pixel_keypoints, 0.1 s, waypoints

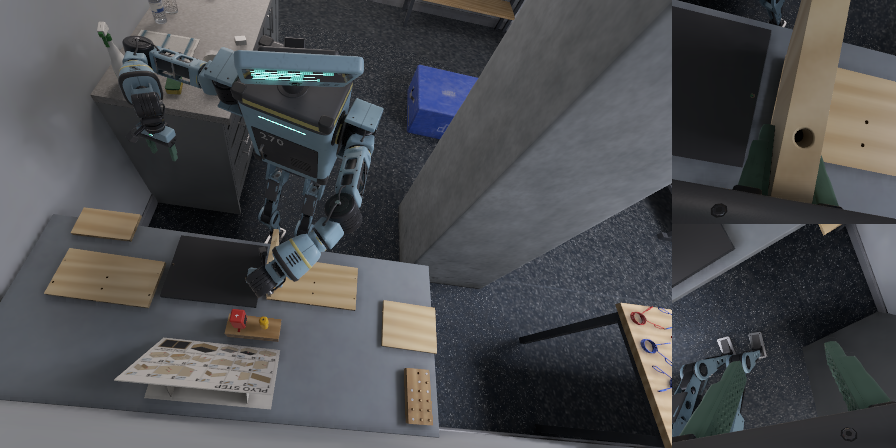R -623 -256 1163, -18 54 82, -93 -36 3, 70. L -234 177 1124, -10 7 99, 98 15 9, 18. Base. Camera 2058, 15 -47 -87

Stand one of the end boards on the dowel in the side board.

R319355500340400500317387500 L429580501436575500430574502 B499500500
